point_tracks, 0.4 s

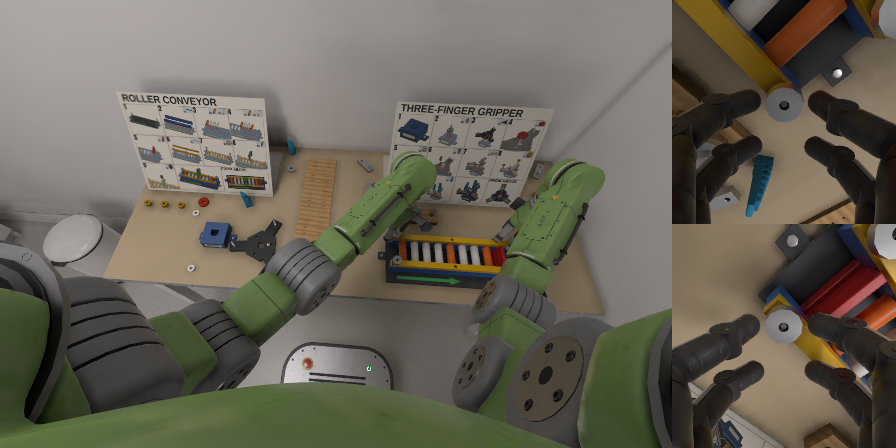R 476 34 803, 0 47 88, -71 62 -33, 31, tips 19 -23 147, 18 24 147, -18 23 146, -18 -23 146. L 157 15 817, 0 47 88, -73 60 -32, 31, tips 18 23 146, 18 -23 147, -18 -24 147, -18 24 147. Base. Camera 805, 0 -47 -88
0: (532.8, 213.4, 0.698)
1: (511.5, 229.4, 0.812)
2: (502.0, 241.1, 0.795)
3: (0.019, -0.023, 0.147)
4: (0.018, 0.024, 0.147)
5: (-0.018, 0.023, 0.146)
6: (-0.018, -0.023, 0.146)
10: (399.1, 206.0, 0.711)
11: (384.7, 233.7, 0.809)
12: (396.8, 222.9, 0.825)
13: (0.018, 0.023, 0.146)
14: (0.018, -0.023, 0.147)
15: (-0.018, -0.024, 0.147)
16: (-0.018, 0.024, 0.147)
base: (0.000, 0.000, 0.000)

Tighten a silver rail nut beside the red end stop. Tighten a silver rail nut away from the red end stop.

0: (532.8, 219.5, 0.691)
1: (502.5, 232.4, 0.808)
2: (510.5, 249.0, 0.785)
10: (397.4, 211.3, 0.704)
11: (391.3, 241.4, 0.798)
12: (387.3, 225.2, 0.821)
13: (0.018, 0.024, 0.146)
14: (0.018, -0.024, 0.147)
15: (-0.018, -0.023, 0.147)
16: (-0.018, 0.023, 0.147)
